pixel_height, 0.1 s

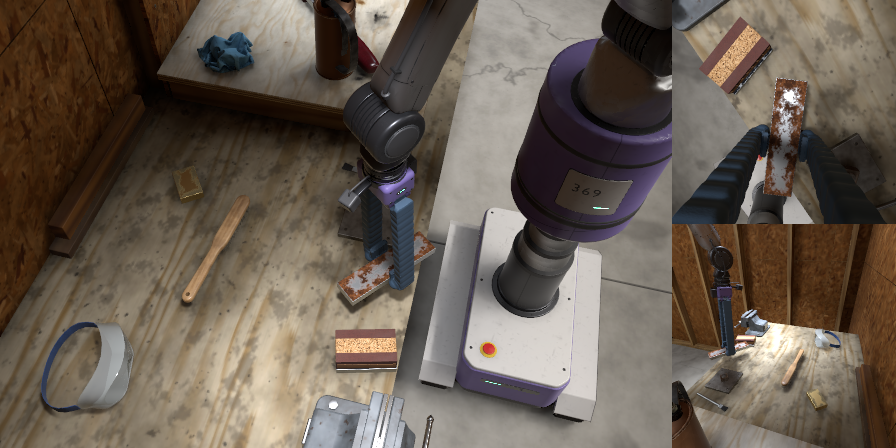R 96 1060 638, 8 99 6, -59 0 81, 49. Camera 1139, 0 83 56, 100 0 0

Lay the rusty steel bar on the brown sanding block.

R387257109500510500486
